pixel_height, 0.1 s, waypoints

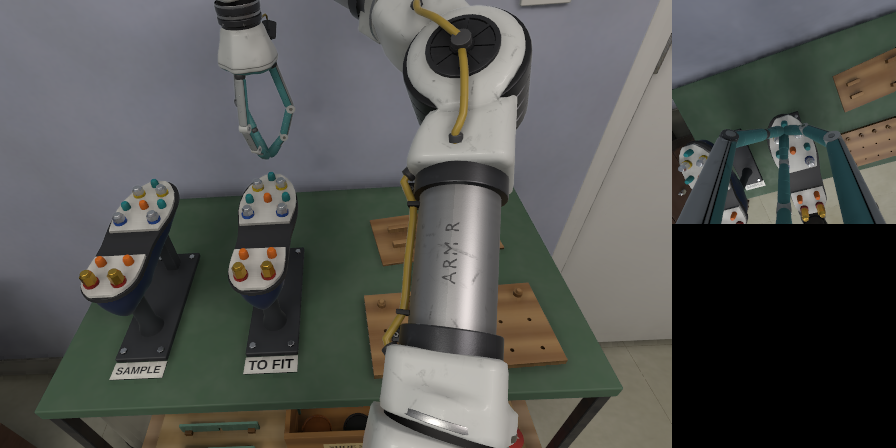R -141 370 601, 0 100 0, 68 0 -73, 0, tips 0 -6 199, 5 2 201, -4 2 200. Base. Camera 590, -4 67 74, 100 6 0

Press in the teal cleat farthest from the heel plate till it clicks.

R266150219500500500500t500505499i492496497m506496498 B500500500
